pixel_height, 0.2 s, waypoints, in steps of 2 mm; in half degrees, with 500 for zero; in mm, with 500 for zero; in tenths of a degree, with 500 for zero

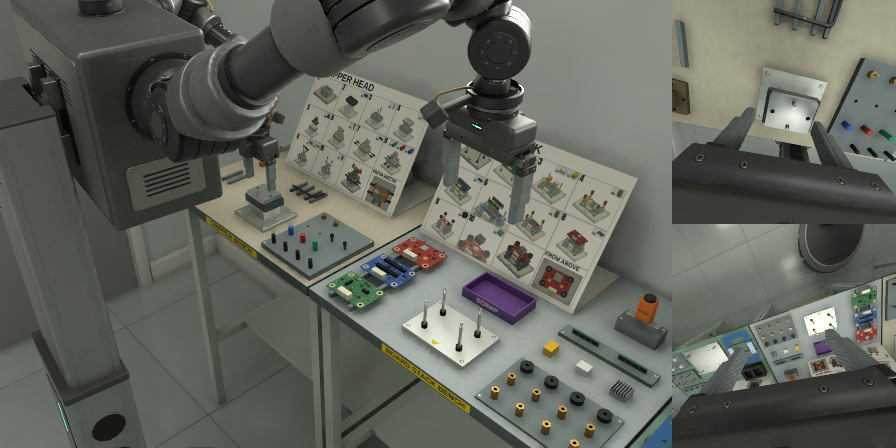R 190 461 780, 0 100 0, -58 0 82, 110. L -200 811 1460, 0 100 0, 67 0 -75, 79. Base. Camera 1774, -1 54 84, 100 1 0

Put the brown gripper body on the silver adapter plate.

R480193656 L247172484500501500486 B500500500
